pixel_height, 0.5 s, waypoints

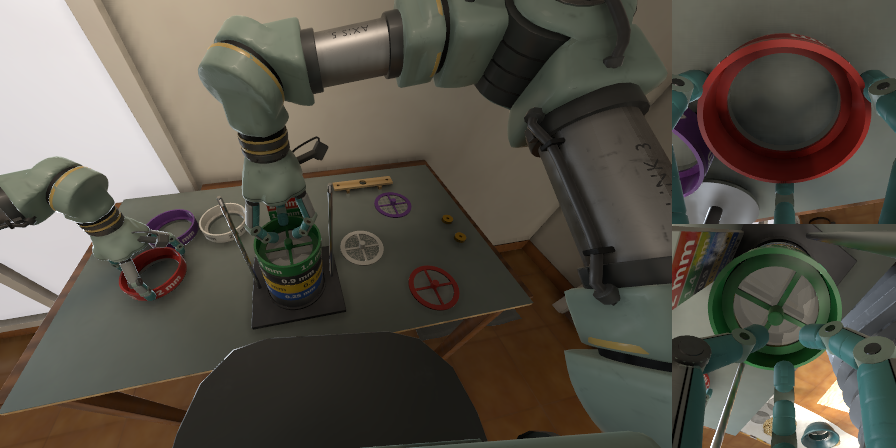R -89 318 285, 0 100 0, 24 0 -97, 28, tips 0 -22 146, 19 11 146, -19 11 146. L -420 482 306, 0 100 0, 41 0 -91, 119, tips 0 68 148, 59 -33 147, -58 -33 147. Base. Head -3 47. Camera 538, 0 73 68, 100 0 0

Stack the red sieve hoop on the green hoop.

R315258237500500500501t500500499i500500499m499500499 L143233181500501500485t500478501i469517499m531517499 B500500500
